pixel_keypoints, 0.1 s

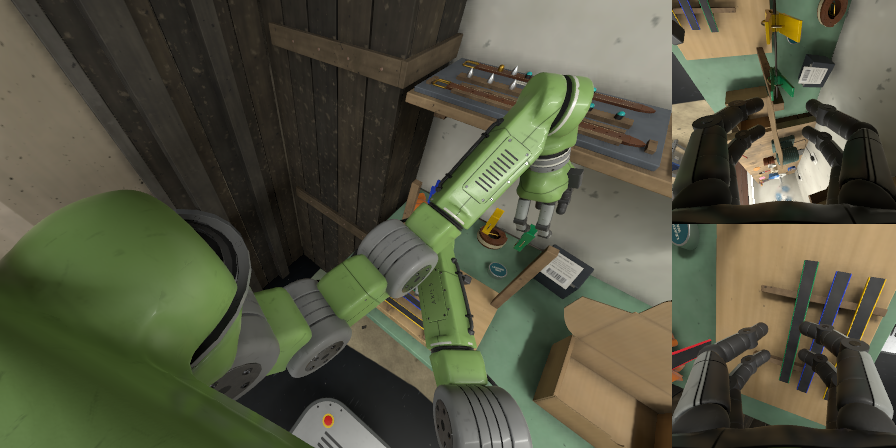R 272 174 756, 29 54 79, -47 80 -37, 34, tips 18 -25 147, 18 25 147, -18 25 147, -18 -25 147. L 420 -13 539, 46 62 63, 64 -73 24, 46, tips 18 32 146, 18 -31 147, -18 -31 146, -18 31 146. Base. Camera 786, -1 -64 -76

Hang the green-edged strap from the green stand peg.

R599567513597583515588608508i500500500m500500500r500500500 L707424501712470502696509499t500501500i500499500m500500500r500500500 B500500500
